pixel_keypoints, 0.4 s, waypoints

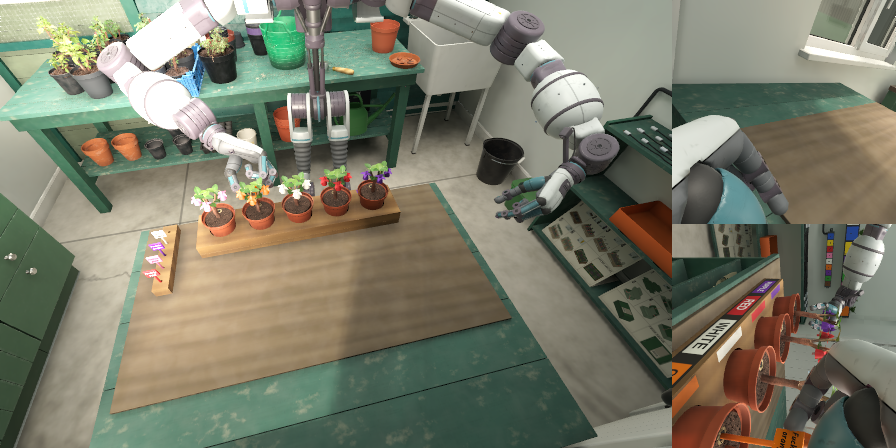R -218 -87 827, 22 97 -10, 97 -21 12, 12, tips 24 35 133, 26 80 135, 9 56 79. L 464 -49 850, -73 27 63, 27 -74 62, 21, tips 21 -29 154, 22 -87 155, 9 -54 93. Base. Camera 733, -1 -64 -76

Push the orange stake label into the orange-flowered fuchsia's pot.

R412397516416459518424458516t501507498i501492497m500500500 L714451500664467497665478503t500500500i500500500m500500500 B500500500
